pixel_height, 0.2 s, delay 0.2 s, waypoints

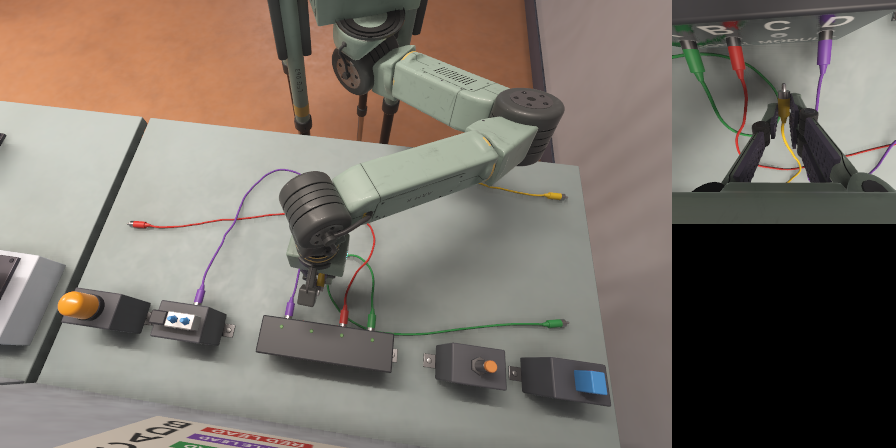R -31 602 143, -2 100 -8, -98 0 20, 14. Base. Camera 677, -1 93 38, 100 1 0

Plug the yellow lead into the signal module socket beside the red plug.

R321276063499493500486 B499500500
